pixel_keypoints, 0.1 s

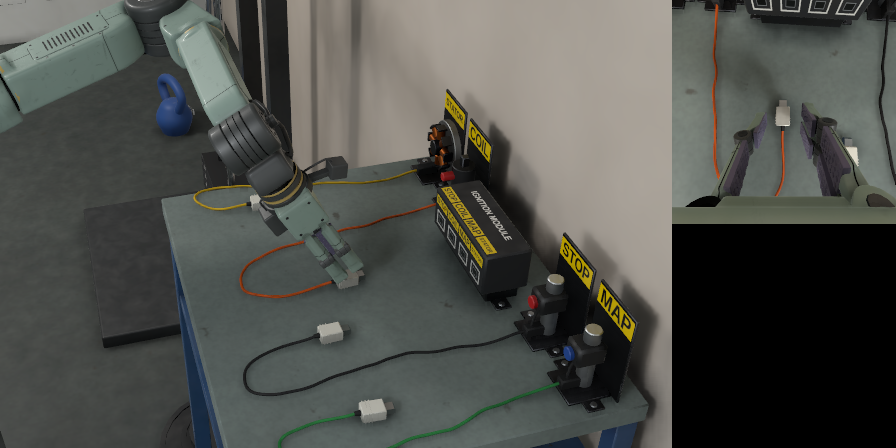R 2 42 1336, 46 60 65, 34 56 -76, 44. Camera 883, 0 -81 -59

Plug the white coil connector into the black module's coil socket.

R458471503493531501507567505
